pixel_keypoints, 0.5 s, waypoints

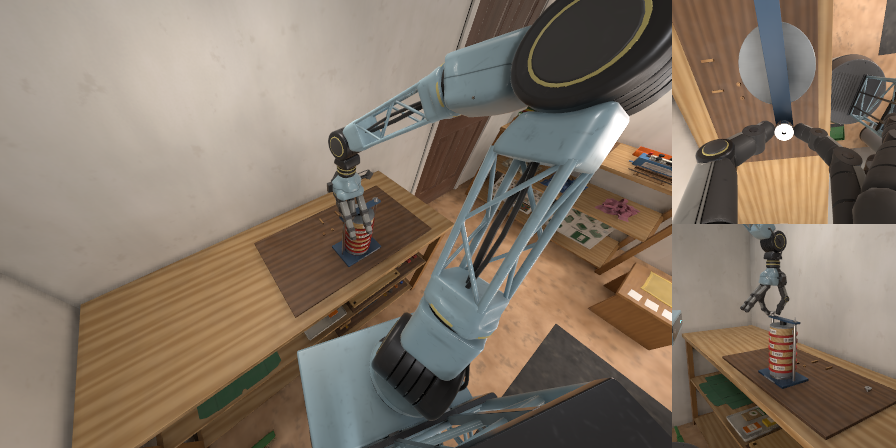R 32 -43 832, 0 67 74, 42 67 -61, 24, tips 0 -25 176, 30 125 157, 0 23 178, -30 125 157. Head -17 48. Camera 885, 0 -67 -74

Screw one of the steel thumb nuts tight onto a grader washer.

R509443500508478494507485505t500511496i500486511m500479493r500486511
